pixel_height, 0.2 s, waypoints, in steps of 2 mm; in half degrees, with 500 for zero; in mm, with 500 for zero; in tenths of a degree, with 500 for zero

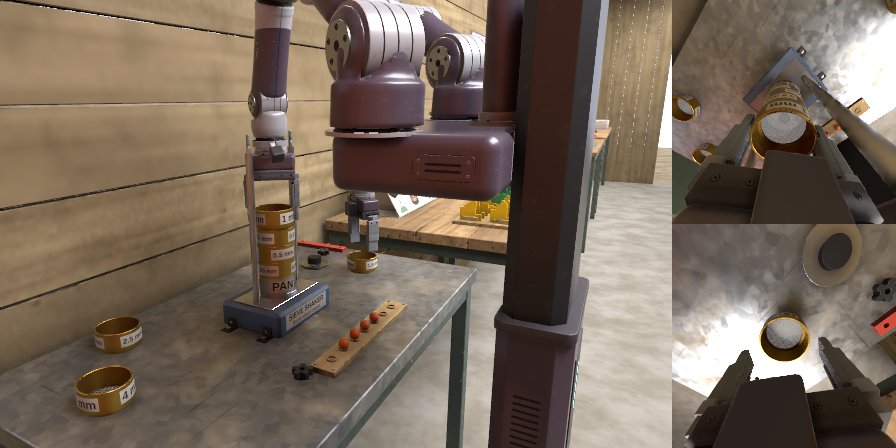R 67 372 1270, 0 100 -1, -41 1 91, 94. L -132 225 985, 0 100 0, 100 0 8, 81. Base. Camera 1210, 0 24 97, 100 2 0

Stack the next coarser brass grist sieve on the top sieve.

R362241419 L272215490500500500489 B500500500
